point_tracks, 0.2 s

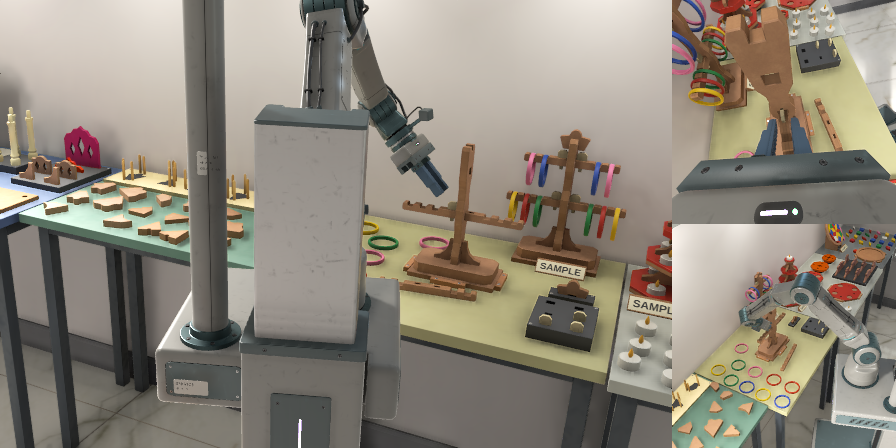R 226 -78 1611, 61 79 1, -46 36 -81, 19. Base. Camera 692, 4 -93 -36
0: (405.1, 143.9, 1.610)
1: (441.7, 184.5, 1.627)
2: (435.4, 190.3, 1.595)
base: (0.000, 0.000, 0.000)

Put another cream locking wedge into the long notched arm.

0: (404.1, 138.9, 1.598)
1: (438.4, 181.8, 1.618)
2: (429.9, 188.6, 1.590)
